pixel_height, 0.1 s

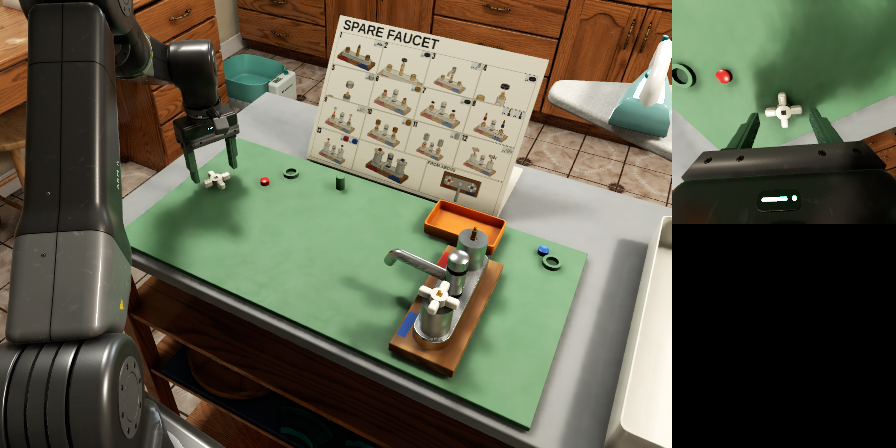R -244 668 925, 0 100 0, -81 0 -59, 72. Base. Camera 715, 0 66 75, 100 0 0

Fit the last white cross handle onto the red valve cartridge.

R213168046500500500500 B500500500
